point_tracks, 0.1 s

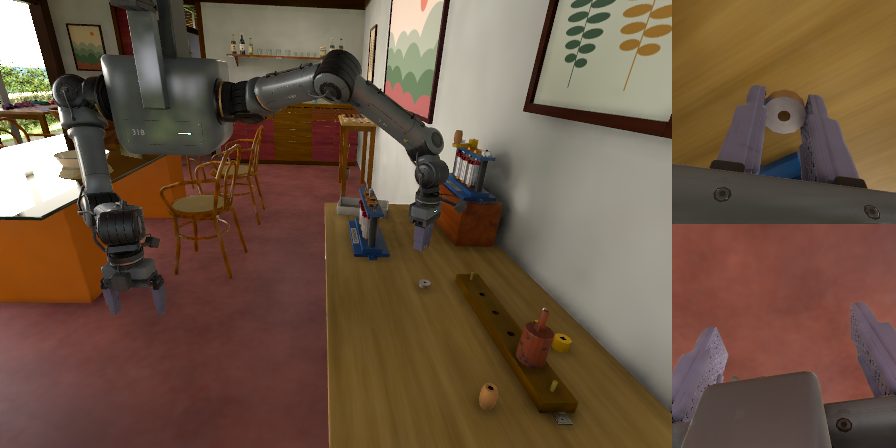R -464 198 807, -4 92 40, -100 -2 -4, 94. L 248 57 993, -3 92 39, -63 29 -72, 28. Base. Camera 1303, 4 -92 -40
0: (127.2, 262.6, 0.760)
1: (162.4, 307.2, 0.810)
2: (112.8, 306.8, 0.805)
10: (426.3, 203.7, 0.946)
11: (417.0, 245.5, 0.976)
12: (424.4, 240.0, 1.011)
base: (0.000, 0.000, 0.000)

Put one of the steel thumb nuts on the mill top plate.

0: (127.1, 262.5, 0.760)
1: (162.3, 307.1, 0.810)
2: (112.7, 306.7, 0.805)
10: (419.4, 192.3, 0.963)
11: (413.5, 233.5, 0.995)
12: (414.5, 228.6, 1.027)
